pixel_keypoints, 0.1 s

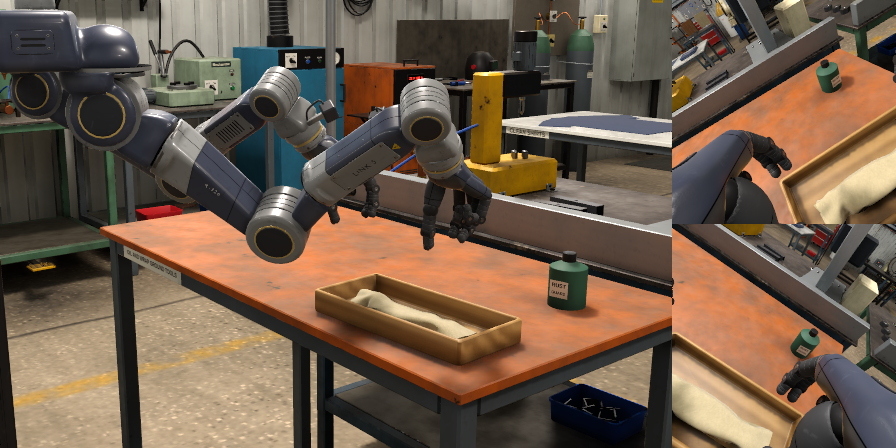R 163 18 1318, -12 93 36, 70 -18 69, 54, tips 15 12 124, 24 81 125, 6 82 125, -10 40 66, -22 39 59. L 26 -19 1467, 12 99 10, -80 15 -59, 55, tips 15 -12 125, 24 -82 126, 7 -82 125, -10 -40 66, -21 -39 60. Base. Camera 499, 0 -97 -23

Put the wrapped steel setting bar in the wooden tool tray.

done
